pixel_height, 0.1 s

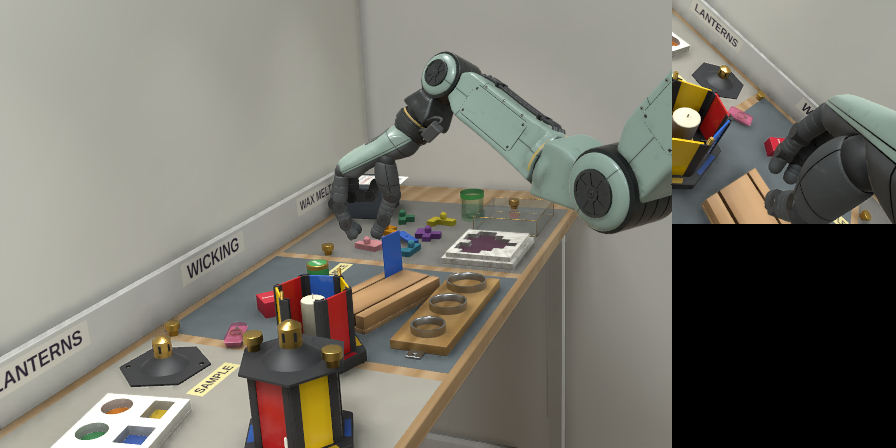R 15 402 1272, -8 100 1, -96 -8 26, 16, tips 19 38 148, 31 73 150, 8 73 150, -14 48 80. Base. Camera 562, -2 29 96, 100 8 0

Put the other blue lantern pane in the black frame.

R372218160500517499500t500500500i500500500m500500500r500500500 B500500500
